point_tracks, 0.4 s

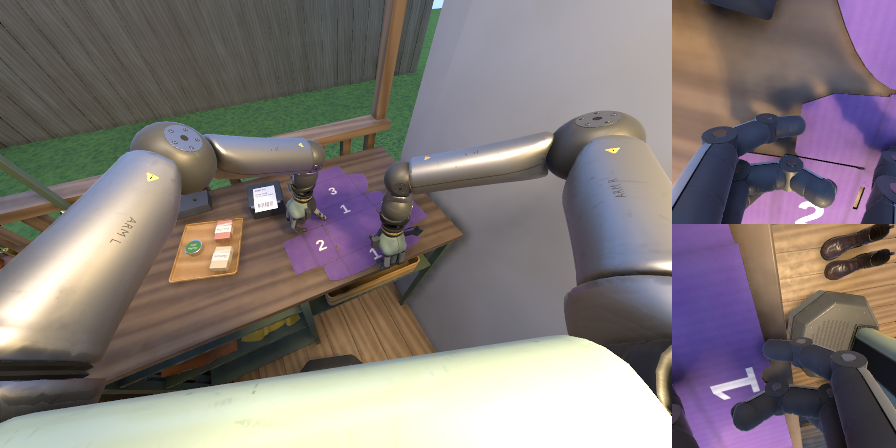R 159 120 711, 5 70 71, 33 66 -68, 62, tips 0 -102 128, 23 -7 135, 0 -22 98, -23 -7 135. L -124 8 788, -16 61 78, 87 -28 40, 55, tips 0 94 134, 23 7 135, 0 22 97, -23 7 135. Base. Head -7 53. Camera 656, 0 -60 -80
0: (389.7, 235.5, 0.626)
1: (379.0, 251.0, 0.739)
2: (391.6, 271.1, 0.684)
3: (0.000, -0.102, 0.128)
4: (0.023, -0.007, 0.135)
5: (0.000, -0.022, 0.098)
6: (-0.023, -0.007, 0.135)
10: (301.1, 201.8, 0.695)
11: (309.3, 222.2, 0.803)
12: (289.5, 228.2, 0.773)
13: (0.000, 0.094, 0.134)
14: (0.023, 0.007, 0.135)
15: (0.000, 0.022, 0.097)
16: (-0.023, 0.007, 0.135)
base: (0.000, 0.000, 0.000)
head: (-0.125, 0.925)

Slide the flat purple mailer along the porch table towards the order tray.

0: (378.4, 248.3, 0.607)
1: (371.3, 265.8, 0.711)
2: (378.8, 282.2, 0.667)
3: (0.000, -0.087, 0.140)
4: (0.023, -0.006, 0.135)
6: (-0.023, -0.006, 0.135)
10: (292.5, 205.1, 0.694)
11: (302.5, 226.5, 0.800)
12: (279.2, 229.9, 0.772)
13: (0.000, 0.103, 0.126)
14: (0.023, 0.006, 0.135)
16: (-0.023, 0.006, 0.135)
head: (-0.127, 0.927)
